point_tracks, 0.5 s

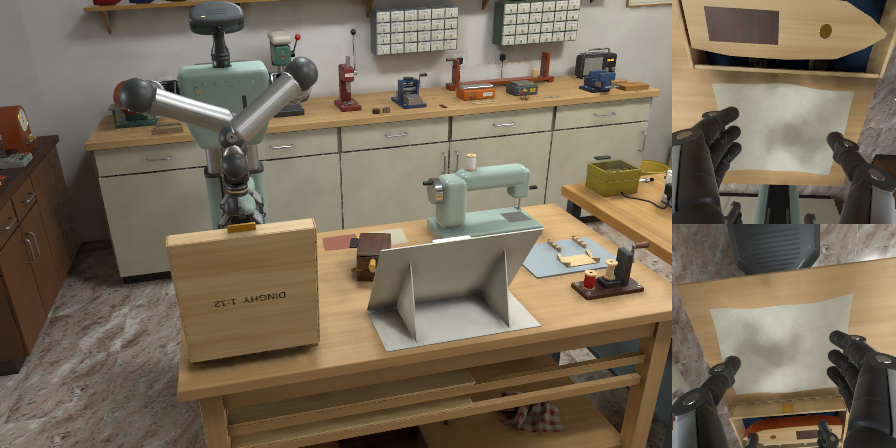R -302 -23 1902, 5 91 41, 98 -11 13, 100, tips 0 -60 145, 23 58 147, 0 58 147, -23 58 147. L -281 44 1763, 4 91 41, -98 10 -14, 99, tips 0 59 145, 23 -58 147, 0 -57 147, -23 -58 147. Base. Camera 1675, -4 -91 -41
0: (238.6, 181.6, 1.852)
1: (224.3, 218.0, 1.894)
2: (261.2, 214.0, 1.910)
3: (0.000, -0.060, 0.145)
4: (0.023, 0.058, 0.147)
5: (0.000, 0.058, 0.147)
6: (-0.023, 0.058, 0.147)
10: (238.4, 200.8, 1.713)
11: (222.7, 239.5, 1.754)
12: (262.2, 235.3, 1.771)
13: (0.000, 0.059, 0.145)
14: (0.023, -0.058, 0.147)
15: (0.000, -0.057, 0.147)
16: (-0.023, -0.058, 0.147)
base: (0.000, 0.000, 0.000)

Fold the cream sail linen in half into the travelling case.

0: (239.1, 186.9, 1.860)
1: (224.8, 223.1, 1.901)
2: (261.6, 219.0, 1.917)
10: (238.9, 206.3, 1.720)
11: (223.2, 244.6, 1.761)
12: (262.8, 240.3, 1.778)
13: (0.000, 0.060, 0.145)
15: (0.000, -0.058, 0.147)
16: (-0.023, -0.058, 0.146)
